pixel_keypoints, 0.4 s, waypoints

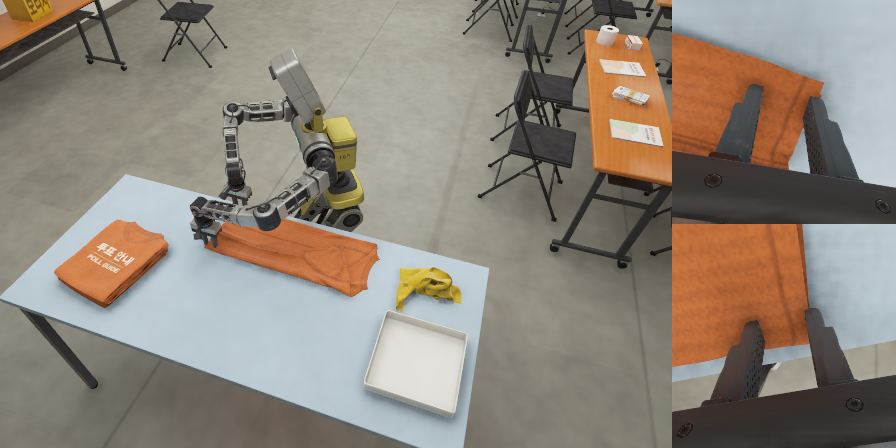R -421 -74 2023, -1 69 72, -94 -24 22, 32. L -515 78 1876, -1 69 72, -94 -25 22, 32. Base. Camera 1430, 1 -69 -72

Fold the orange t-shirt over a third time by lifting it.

R401444501409476502401473500 L369498501371526500379530501 B500500500
